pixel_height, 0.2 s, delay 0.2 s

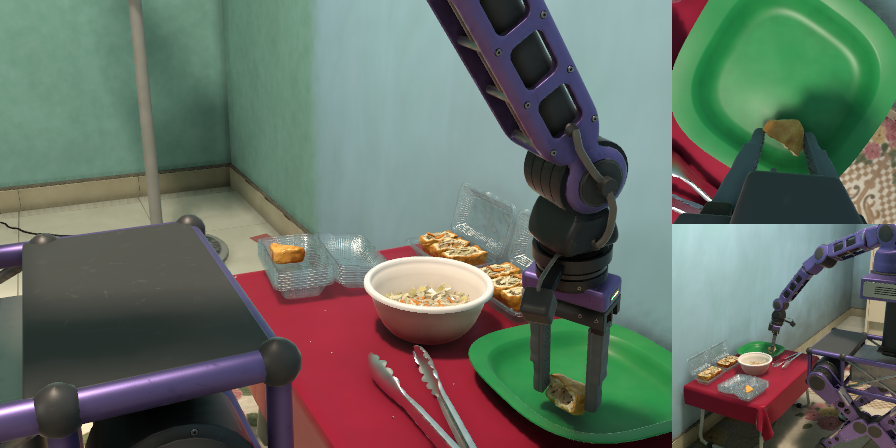R 233 395 609, 12 98 13, 75 0 -66, 43. Camera 434, 0 33 94, 100 1 0

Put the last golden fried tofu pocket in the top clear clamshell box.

R550343087500500500498
